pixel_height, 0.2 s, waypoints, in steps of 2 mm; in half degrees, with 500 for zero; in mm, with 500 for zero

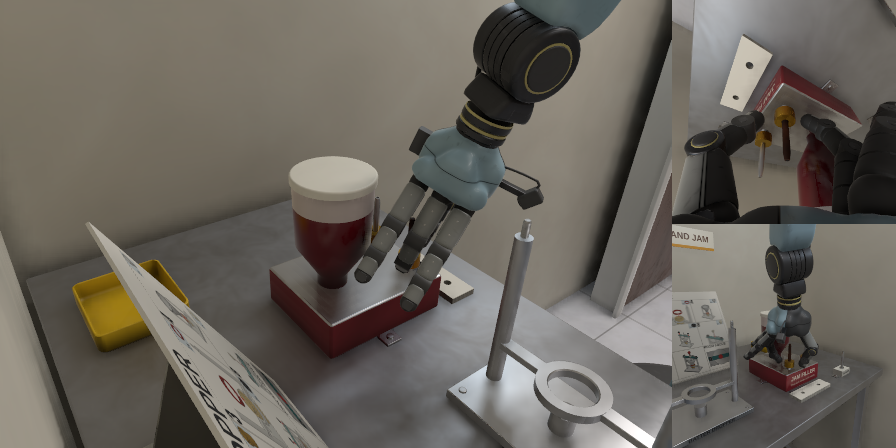R 110 378 601, -33 94 9, -42 -5 -91, 49, tips 0 -39 176, 30 121 160, 0 33 178, -30 124 158. Camera 1268, 1 50 87, 100 -1 0

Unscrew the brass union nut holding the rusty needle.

R412251441501500500498t500502500i500503497m500501500r500502498
